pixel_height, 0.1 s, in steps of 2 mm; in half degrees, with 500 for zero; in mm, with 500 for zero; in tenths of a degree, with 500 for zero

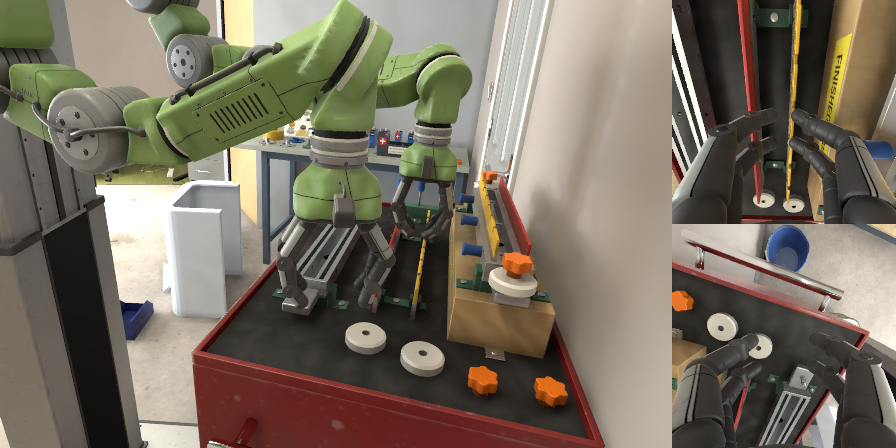R 8 250 426, 0 100 0, -100 0 -9, 56, tips 18 -36 147, 18 36 147, -18 36 147, -18 -36 147. L 161 272 687, 0 100 0, 97 1 -25, 14, tips 18 15 146, 18 -15 146, -18 -15 146, -18 15 146. Base. Camera 1315, 2 37 93, 100 -5 0

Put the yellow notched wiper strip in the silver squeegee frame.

R332288532500500500501t500500500i500500500m500500500r500500500 L419227521500500500501t500500500i500500500m500500501r500500501 B500500500
